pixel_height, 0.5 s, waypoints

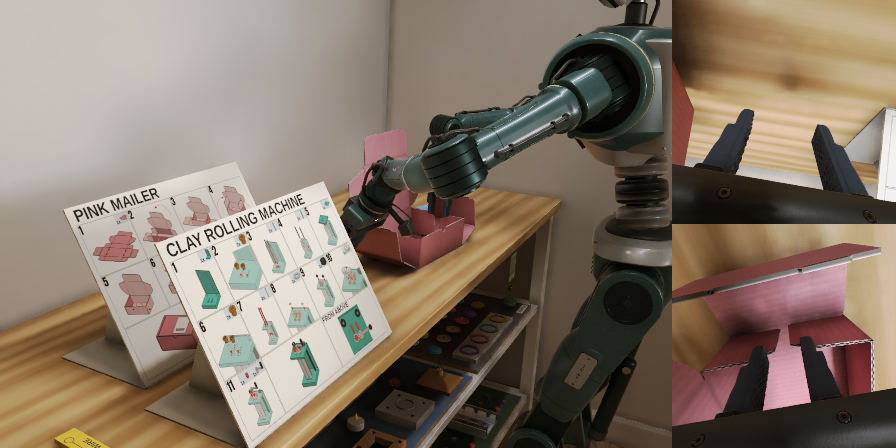R 267 491 1713, -2 100 1, 80 2 -60, 31. L 25 492 1410, -42 85 31, -60 0 -80, 55. Base. Camera 570, 0 30 96, 100 -2 0

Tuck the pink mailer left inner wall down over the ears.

R439213071500500499501 L356236092522500482500 B500500500
